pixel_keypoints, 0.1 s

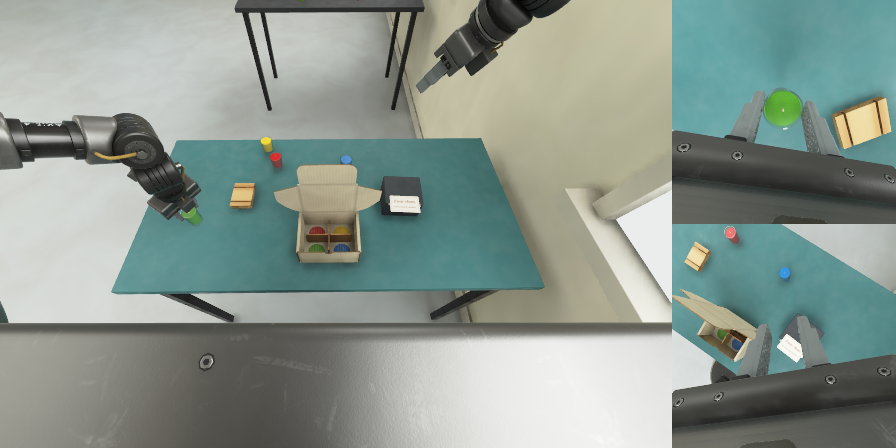R 186 -286 497, -36 12 93, 70 -62 35, 30. L -429 -39 718, -25 33 91, 54 -73 41, 42. Base. Head 0 60. Camera 715, 0 -50 -87

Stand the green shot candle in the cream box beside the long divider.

R646210502 L353446472373465475357484481
